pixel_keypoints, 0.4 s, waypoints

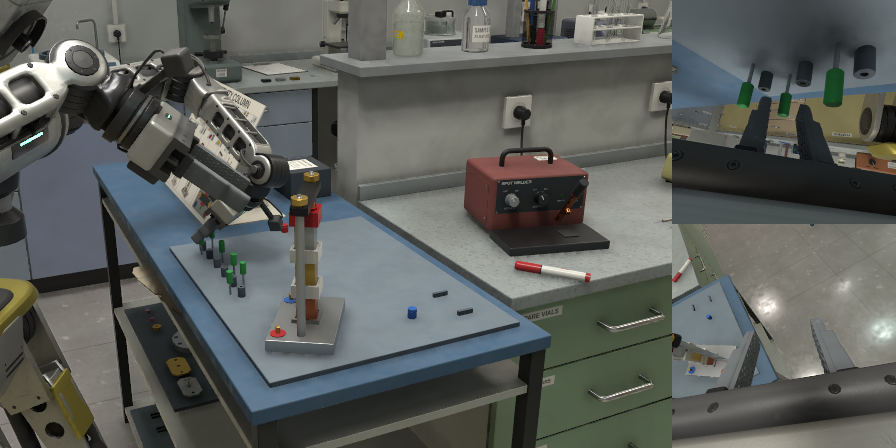R -111 -37 866, 78 55 29, 11 34 -93, 55. L -265 19 1544, -67 57 47, -33 33 -88, 27. Base. Camera 607, 0 -94 -34

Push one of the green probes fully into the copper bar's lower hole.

R311354500401434500400464500 L404460501363517506370510495 B500500500
